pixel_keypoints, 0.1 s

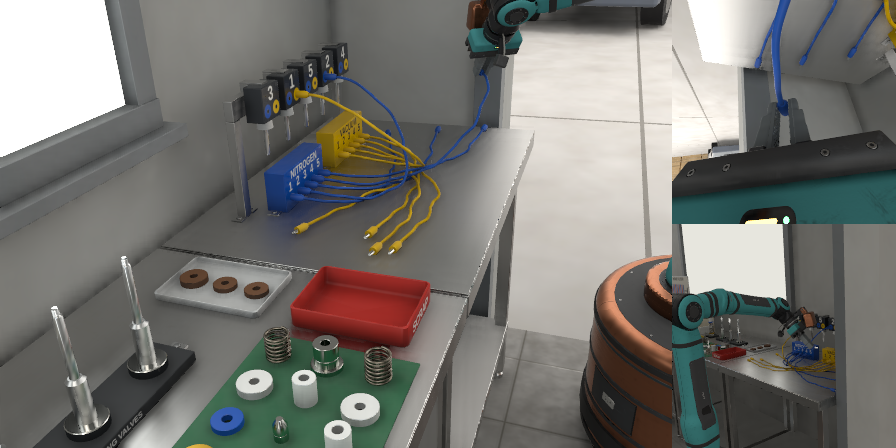R 343 -365 1520, -8 42 90, -98 13 -15, 13. Camera 1349, -6 -90 -44

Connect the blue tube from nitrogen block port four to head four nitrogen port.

R643205496626258494619260493
